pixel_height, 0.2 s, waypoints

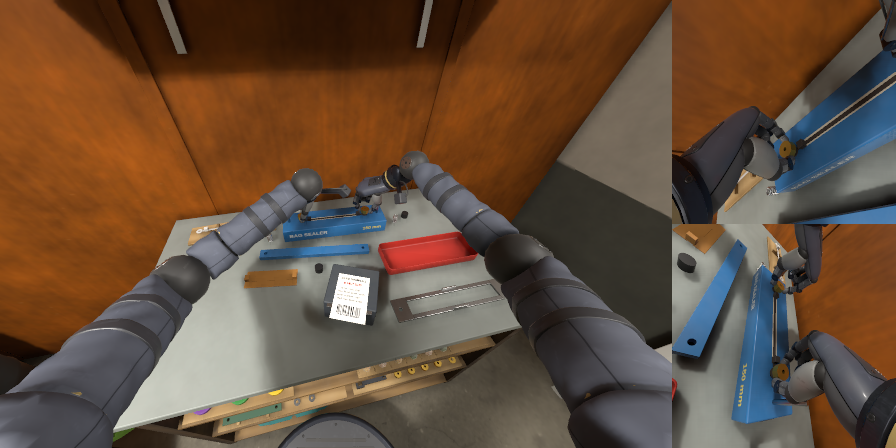R 98 475 580, 0 98 20, -97 -5 26, 10, tips 16 29 124, 15 65 125, 6 44 64, -10 41 57, -21 40 52. L -108 473 548, -20 98 2, 17 6 -98, 11, tips 14 -28 124, 16 -64 125, 7 -44 65, -9 -41 58, -21 -41 52. Base. Head 0 43. Camera 546, 0 68 73, 100 0 0

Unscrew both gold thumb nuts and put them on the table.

R364208072500499500490t500503500i501498500m500500501r501499501l500500500 L302214074500500500489t501497499i500503499m500500501r500501501l500501501 B500500500 E501500
